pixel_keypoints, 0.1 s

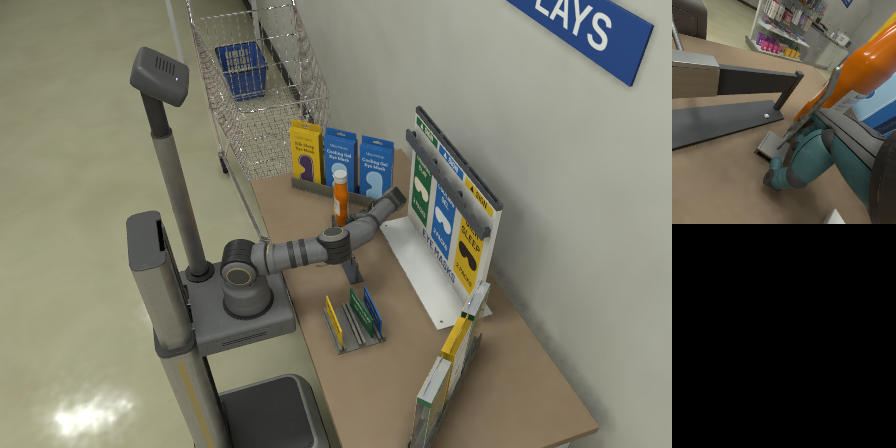R 69 37 1924, -14 84 53, -74 -44 50, 16, tips 14 18 91, 15 57 91, 5 37 61. Base. Camera 1344, -3 -73 -68

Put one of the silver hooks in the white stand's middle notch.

R525470500521517502517513498t500504499i500495499m500500497 B500500500
